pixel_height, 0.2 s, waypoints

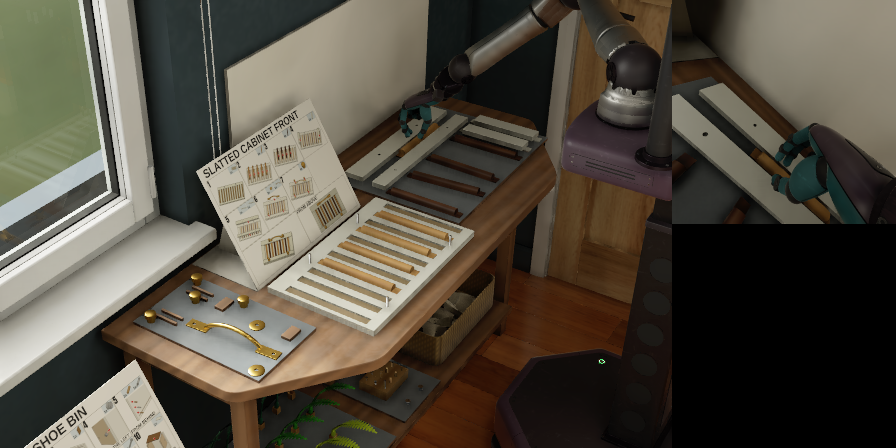R 200 1312 2428, -3 100 1, -90 -3 43, 18, tips 15 30 124, 24 63 126, 6 64 125, -10 40 66, -21 39 59. Base. Camera 1382, -1 55 83, 100 1 0

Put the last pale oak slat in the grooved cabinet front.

R417125062501515500500t500500500i500500500m500500500r500500500l501500500 B500500500
